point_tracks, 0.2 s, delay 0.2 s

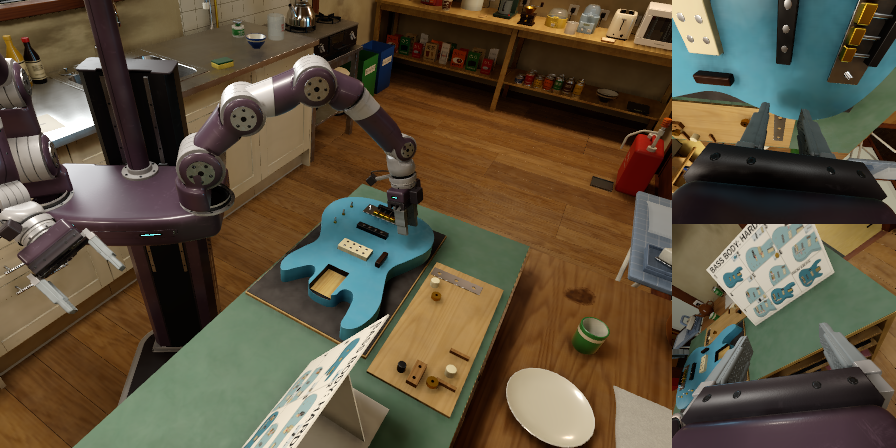R -433 110 784, 73 69 -1, -65 68 -33, 94. L 192 5 1178, 16 87 47, 60 -47 65, 41. Base. Camera 1684, 6 -79 -61
0: (44.3, 238.3, 0.785)
1: (118.7, 261.6, 0.803)
2: (65.6, 308.3, 0.765)
10: (402.6, 184.2, 1.122)
11: (412.0, 219.6, 1.198)
12: (400.9, 230.1, 1.159)
base: (0.000, 0.000, 0.000)

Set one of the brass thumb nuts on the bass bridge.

0: (47.0, 236.3, 0.788)
1: (121.0, 259.8, 0.806)
2: (68.0, 306.0, 0.768)
10: (403.6, 184.0, 1.126)
11: (412.6, 219.3, 1.202)
12: (401.6, 229.7, 1.163)
base: (-0.075, 0.073, -0.160)
